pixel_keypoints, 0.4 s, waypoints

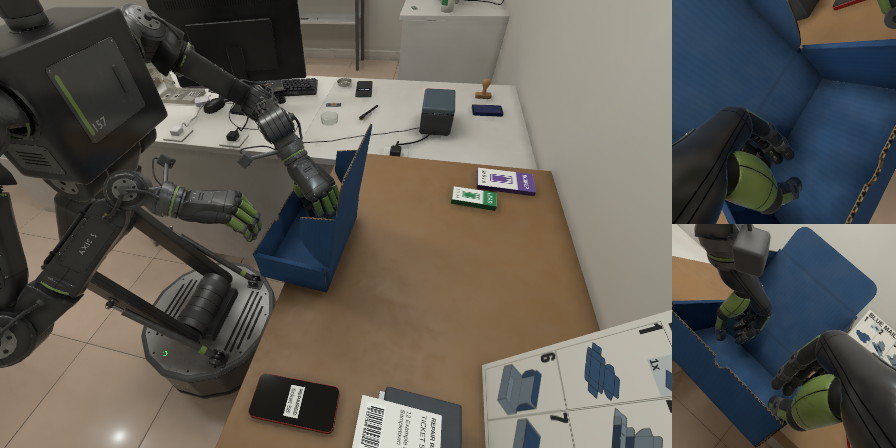R -180 8 690, 45 59 67, 89 -34 -30, 6, tips 15 36 125, 21 57 126, 4 57 126, -12 58 122, -28 60 109. L -47 -19 790, 13 71 69, -66 -46 60, 21, tips 15 -30 124, 21 -64 125, 4 -68 126, -13 -66 122, -28 -68 109. Base. Camera 609, -6 -69 -72

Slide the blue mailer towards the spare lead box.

R372452564405515540416506541t500501499i500501500m500500500r500500500l500500500 L442381502459444490466449496t500495500i500506500m500507500r500509500l500509500 B500500501
